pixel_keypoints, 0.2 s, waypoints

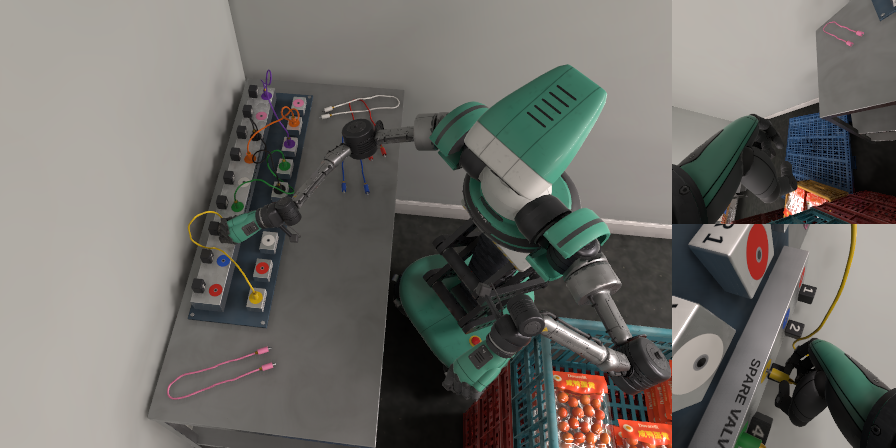R -321 5 1552, -69 -22 69, -61 69 -39, 0, tips 16 36 105, 18 59 108, 7 45 63, -10 43 55, -22 42 51. L 274 334 1113, 13 70 70, 90 -37 21, 11, tips 17 -28 106, 18 -65 108, 6 -44 74, -10 -40 66, -22 -39 60. Base. Camera 1412, -2 -52 -86

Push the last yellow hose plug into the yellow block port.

R414519504392502503390506505t505524482i506474479m500500500r500500500l500500500 L631693500637732501621743500t500501500i500500500m500499499r500500500l500500500 B500500500
